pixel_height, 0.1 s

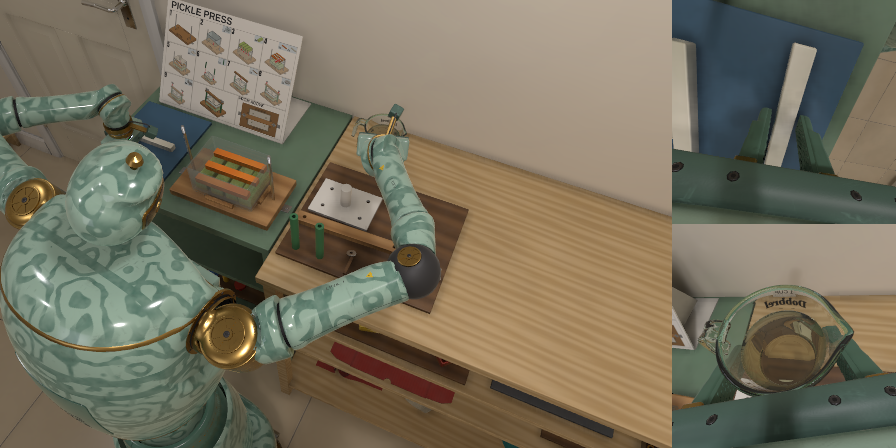R 132 918 926, 10 58 81, 99 0 -12, 85. L -520 1089 992, -1 100 -1, -40 -1 -92, 28. Base. Camera 1123, 2 81 59, 100 -2 0

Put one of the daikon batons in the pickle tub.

R382138206500500500490 L133162034500500500500 B500500500
